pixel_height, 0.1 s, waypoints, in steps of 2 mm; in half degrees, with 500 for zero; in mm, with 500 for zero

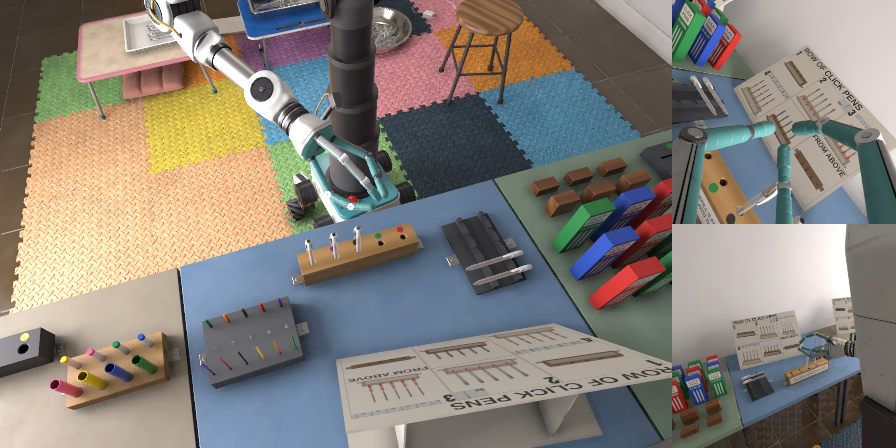R 45 603 436, 68 20 -71, -68 -22 -70, 21, tips 0 -18 199, 14 8 199, -14 8 199. Camera 1556, -4 84 54, 100 4 0

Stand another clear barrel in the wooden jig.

R416203472502487539499t500500500i500500500m500500500
